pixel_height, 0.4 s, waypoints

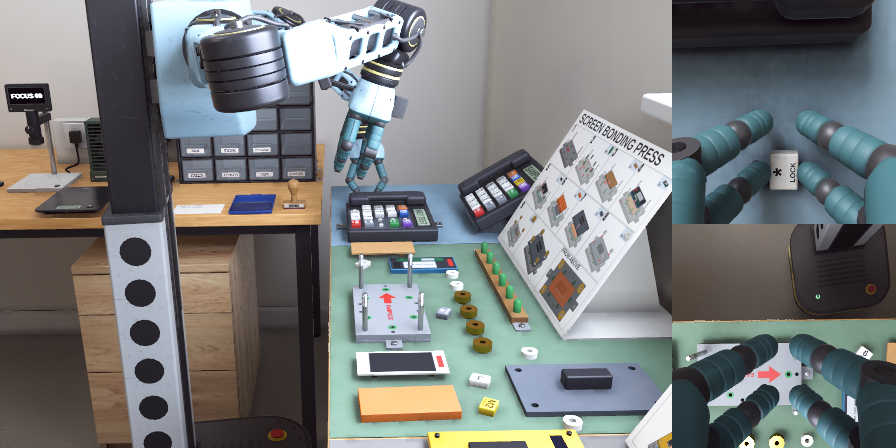R 19 268 1060, -31 95 0, 0 0 100, 6, tips 19 -11 131, 19 11 131, -19 11 131, -19 -11 131. L 66 480 1590, -1 95 -31, -100 0 4, 13, tips 19 15 131, 19 -14 131, -19 -16 131, -19 17 131. Base. Camera 501, -1 33 95, 100 2 0

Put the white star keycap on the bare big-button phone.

R350163232500500500501t500501500i500500500m500500500r500500500 L365178065499499498501t500501500i500499500m500503500r500497500
